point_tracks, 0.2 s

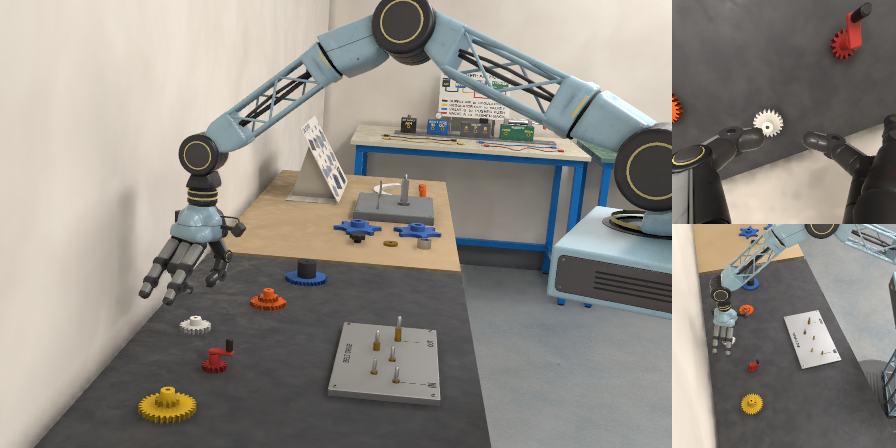R -278 130 1701, -7 97 21, -51 15 -85, 46, tips 0 -36 158, 30 125 157, 0 34 160, -30 125 157. Base. Camera 1521, 6 -97 -24
0: (200.3, 229.7, 1.675)
1: (208.7, 283.7, 1.729)
2: (187.4, 290.6, 1.673)
3: (0.000, -0.036, 0.158)
4: (0.030, 0.125, 0.157)
5: (0.000, 0.034, 0.160)
6: (-0.030, 0.125, 0.157)
base: (0.000, 0.000, 0.000)

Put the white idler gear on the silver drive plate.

0: (196.8, 242.4, 1.705)
1: (204.9, 294.9, 1.760)
2: (183.6, 302.2, 1.703)
3: (0.000, -0.037, 0.158)
5: (0.000, 0.034, 0.161)
